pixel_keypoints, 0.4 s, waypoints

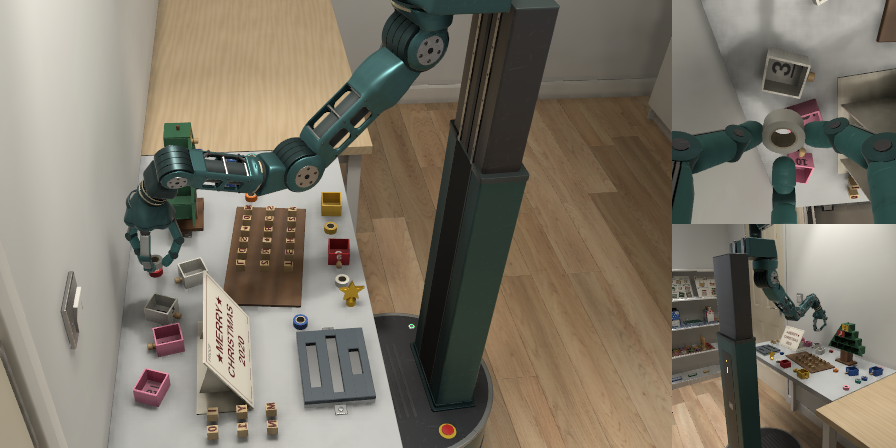R -371 78 1543, -5 88 47, 85 29 -45, 27, tips 0 -25 152, 21 12 151, -14 8 149. Base. Camera 1228, 4 -76 -64

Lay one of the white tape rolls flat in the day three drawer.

R316501517314572514325580518t500506498i494496498m500500500 B500500500
